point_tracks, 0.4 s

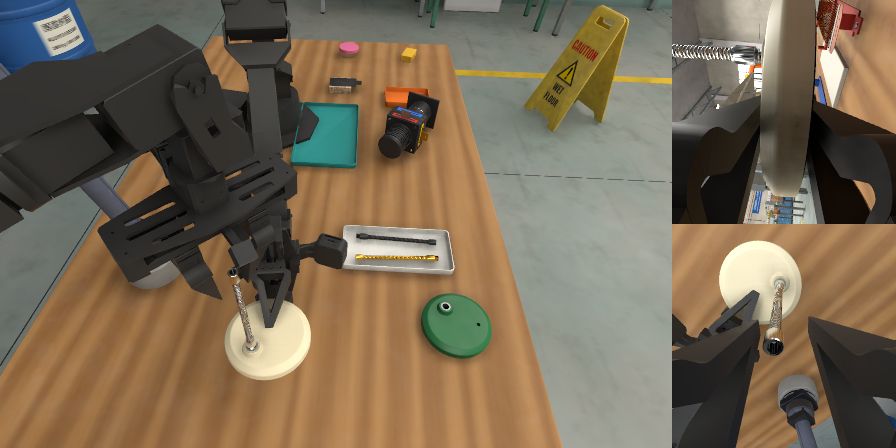R -102 52 378, -3 69 72, -75 46 -48, 28. L -84 132 525, 10 70 -71, -2 71 70, 17. Camera 585, 1 -67 -75
0: (201.4, 181.0, 0.291)
1: (249.4, 264.2, 0.390)
2: (205.1, 291.0, 0.367)
10: (272.9, 253.7, 0.609)
11: (272.9, 329.4, 0.538)
12: (270.4, 314.6, 0.512)

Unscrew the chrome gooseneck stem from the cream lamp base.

0: (201.6, 180.9, 0.290)
1: (252.5, 281.1, 0.375)
2: (203.8, 273.0, 0.379)
10: (272.9, 253.8, 0.609)
11: (272.7, 328.6, 0.536)
12: (270.5, 315.5, 0.513)
